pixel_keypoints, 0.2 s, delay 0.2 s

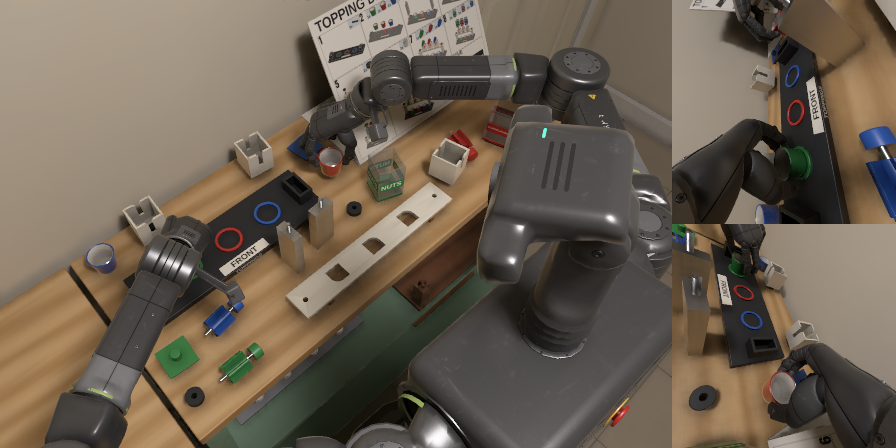R -12 -128 1115, 1 56 83, -100 -4 3, 40, tips 16 17 125, 24 72 125, 6 72 125, -10 40 61, -21 40 55. L -267 63 1001, -42 41 81, -31 78 -55, 42, tips 15 -17 124, 24 -74 125, 6 -73 125, -10 -43 56, -22 -41 51. Base. Camera 905, -1 -56 -83

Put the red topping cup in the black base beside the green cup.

R463327431479398437455397437t501511499i499495499m500495499r500501496l500501498 L362507492337575488357522497t500507500i500491500m500490500r500501504l500500503 B500500500
